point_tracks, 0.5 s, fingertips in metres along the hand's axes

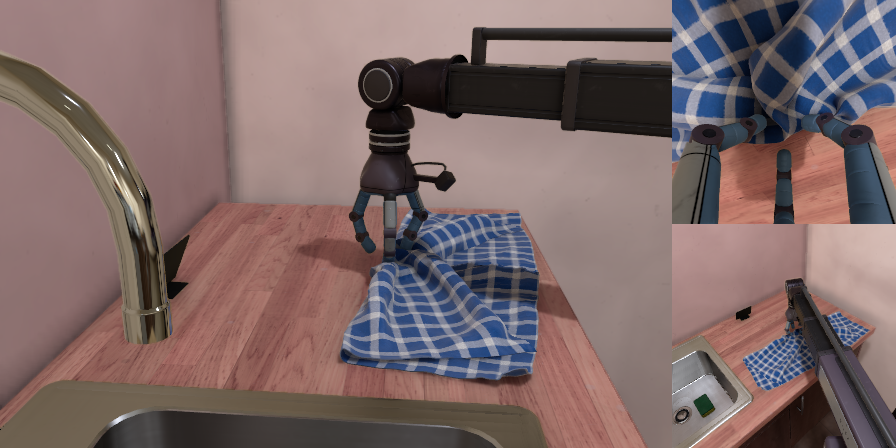R 80 36 989, 1 95 30, -89 15 -44, 45, tips 0 -30 147, 26 15 146, -26 15 146. Camera 369, -1 -95 -30
0: (388.2, 169.5, 0.953)
1: (405.0, 242.8, 1.003)
2: (369.1, 249.9, 0.975)
3 thumb: (0.000, -0.030, 0.147)
4 index: (0.026, 0.015, 0.146)
5 middle: (-0.026, 0.015, 0.146)

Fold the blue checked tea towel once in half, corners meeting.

0: (388.6, 148.2, 0.944)
1: (405.7, 223.3, 0.994)
2: (369.2, 229.9, 0.965)
4 index: (0.027, 0.016, 0.147)
5 middle: (-0.027, 0.015, 0.147)
